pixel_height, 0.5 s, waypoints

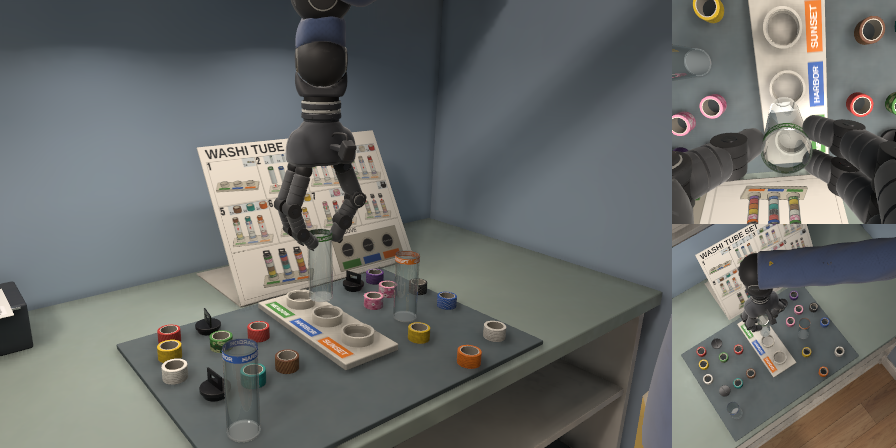R -21 280 868, 0 100 -1, -88 0 -47, 30, tips 0 -27 176, 15 24 178, -15 27 178. Base. Camera 442, 0 29 96, 100 -1 0

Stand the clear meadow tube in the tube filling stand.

R302229154501500501486t500509497i500494498m500491498 B500500500
